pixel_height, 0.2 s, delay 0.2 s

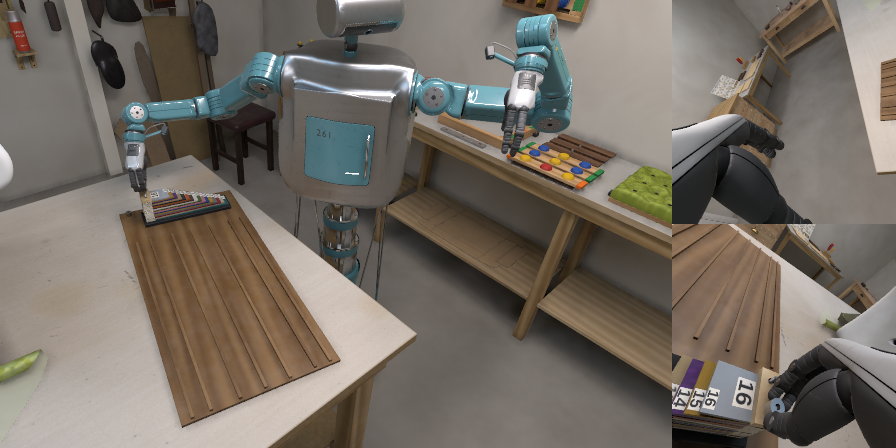R -570 808 1263, 0 100 1, 6 1 -100, 11, tips 15 33 124, 24 58 125, 6 58 125. L 396 426 931, 0 100 0, 23 0 97, 96, tips 15 12 123, 21 -106 124, 4 -106 125. Base. Camera 937, 3 59 81, 100 -5 0

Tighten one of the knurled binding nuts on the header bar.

R141185128500600501489t502510497i499495498m500496498 L506136510
